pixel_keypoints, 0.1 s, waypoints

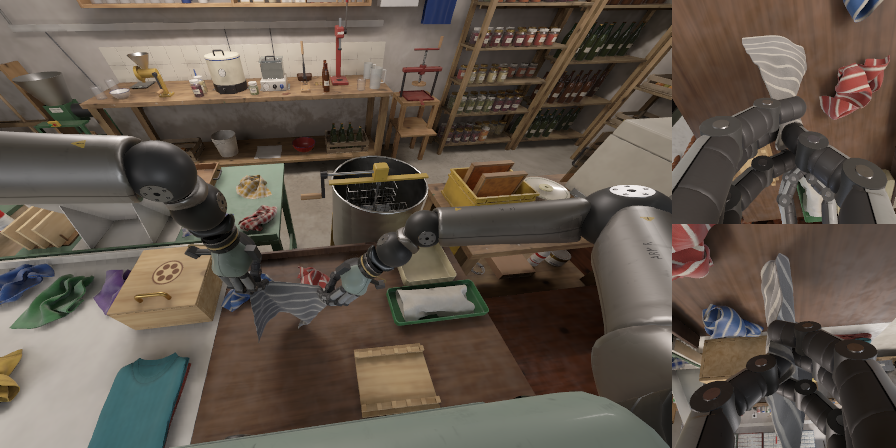R -22 190 608, -64 58 51, 11 72 -68, 0, tips 0 -3 145, 23 -2 144, 0 12 149, -23 -4 144. L -188 133 518, 11 69 72, 14 -73 67, 0, tips 0 7 145, 23 5 144, 0 -10 149, -23 4 144. Base. Camera 777, 0 -69 -73

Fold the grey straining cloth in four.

R518564475492592489492603488t500511494i500500501m500488496r500500500 L392540516417577518414593509t500489495i500500500m500513495r500500500 B500500500
